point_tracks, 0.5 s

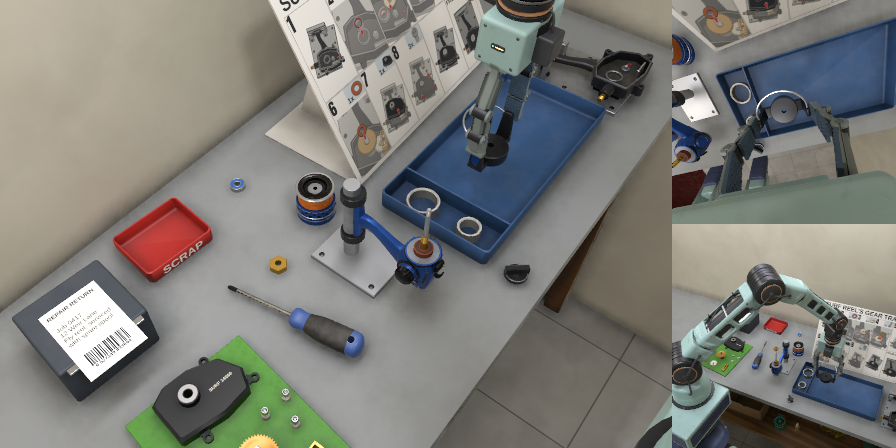R 219 -135 898, 1 63 77, 64 -60 48, 84. Base. Camera 746, -2 -62 -78
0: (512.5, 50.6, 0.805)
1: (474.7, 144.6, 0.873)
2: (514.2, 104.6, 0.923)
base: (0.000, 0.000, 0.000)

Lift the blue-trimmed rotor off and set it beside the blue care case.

0: (504.8, 89.3, 0.860)
1: (471.5, 172.5, 0.931)
2: (505.9, 136.3, 0.976)
